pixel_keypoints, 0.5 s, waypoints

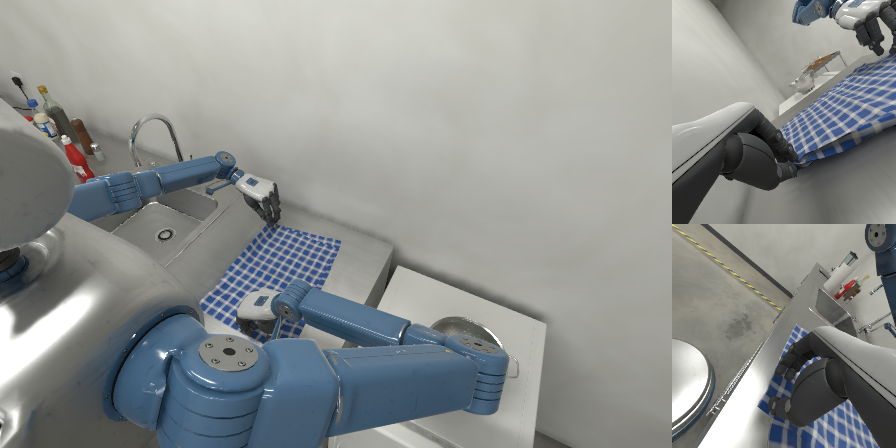R -229 329 1135, -4 68 73, -89 -35 28, 40, tips 21 36 177, 33 97 178, 9 97 178, -14 57 94, -31 55 84. L -248 -15 1454, 35 78 52, -82 -1 57, 0, tips 22 -51 178, 36 -69 178, 12 -71 179, -14 -61 79, -31 -59 72. Camera 1149, 3 -69 -72

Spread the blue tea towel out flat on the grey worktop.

R420635512431670513418659510t500505500i500498500m500499500r500500500l500500500 L421455500434493500437493500t503461484i493515493m495516491r500500500l501500500
